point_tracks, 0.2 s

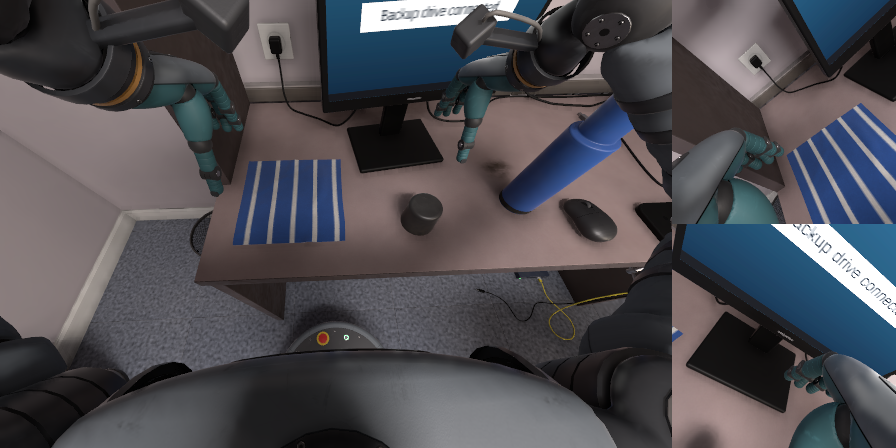R 199 -160 385, 0 49 87, -4 -87 49, 96, tips 15 -12 123, 21 106 124, 4 106 125, -13 107 122, -28 104 102. L -148 -97 299, 0 49 87, 4 87 -49, 96, tips 15 12 123, 21 -106 124, 4 -106 125, -13 -107 122, -28 -104 102. Camera 444, 0 -49 -87
0: (493.9, 47.9, 0.281)
1: (461.8, 154.0, 0.357)
2: (441.4, 108.9, 0.414)
3: (0.015, -0.012, 0.123)
4: (0.021, 0.106, 0.124)
5: (0.004, 0.106, 0.125)
6: (-0.013, 0.107, 0.122)
7: (-0.028, 0.104, 0.102)
10: (164.2, 43.8, 0.195)
11: (214.2, 184.8, 0.270)
12: (231.8, 122.5, 0.328)
13: (0.015, 0.012, 0.123)
14: (0.021, -0.106, 0.124)
15: (0.004, -0.106, 0.125)
16: (-0.013, -0.107, 0.122)
17: (-0.028, -0.104, 0.102)

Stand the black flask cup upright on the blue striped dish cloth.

0: (487.7, 64.4, 0.286)
1: (457.3, 165.6, 0.361)
2: (437.8, 119.4, 0.419)
10: (142.3, 36.2, 0.189)
11: (199.6, 182.1, 0.265)
12: (220.1, 119.3, 0.322)
